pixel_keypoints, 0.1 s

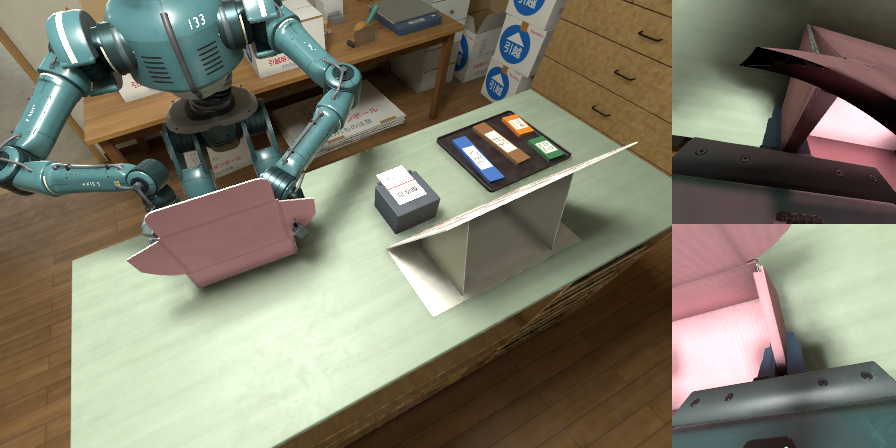R -343 77 798, 17 82 55, -93 31 -17, 9. L -133 -12 860, -8 30 95, -93 32 -18, 9. Base. Camera 695, -6 -60 -80

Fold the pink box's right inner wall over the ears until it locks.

R337491518365549517350556516 L443466500443493501451490499 B500500500
